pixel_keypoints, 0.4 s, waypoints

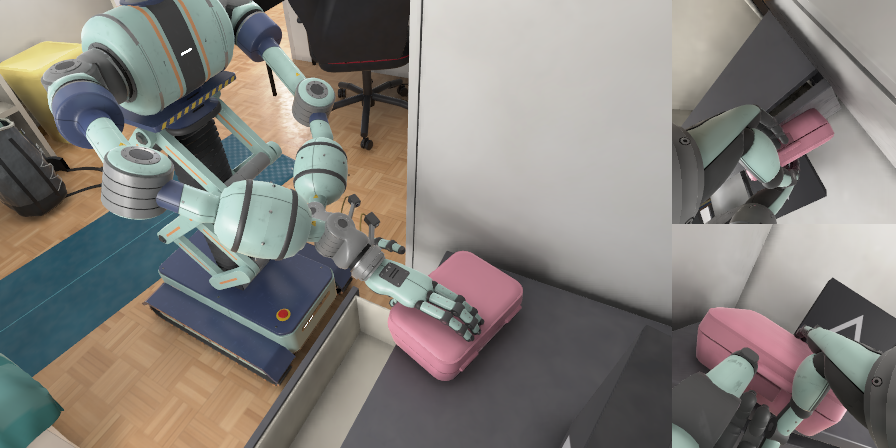R 166 161 727, 48 75 46, 64 6 -76, 96, tips 16 -36 106, 21 137 101, 4 140 101, -12 138 99. L 127 73 776, 57 1 -82, -43 -85 -30, 44, tips 15 -17 124, 21 -76 125, 4 -76 125, -12 -76 121. Camera 1385, -10 -71 -70

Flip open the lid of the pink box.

R565584535563638536617666547t500500500i500484511m499478513r499486509 L528553500563540502574580500t500500500i500500500m500500500r500500500
